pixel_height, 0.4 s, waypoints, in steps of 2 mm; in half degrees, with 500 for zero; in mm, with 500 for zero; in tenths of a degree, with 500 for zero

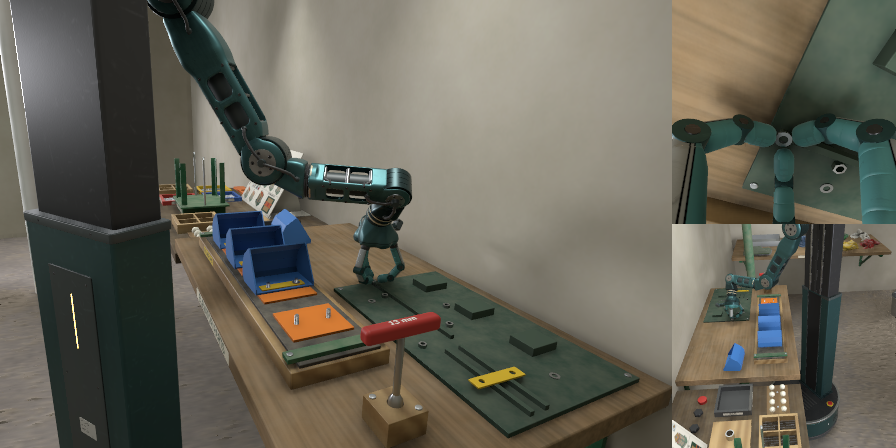R 101 378 920, 0 100 0, 36 0 -93, 17, tips 0 -17 136, 15 9 136, -15 8 136. Base. Camera 1242, 1 26 97, 100 -4 0

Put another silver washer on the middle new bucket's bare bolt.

R372282431500500500491t500505500i496498500m504498500 B500500500
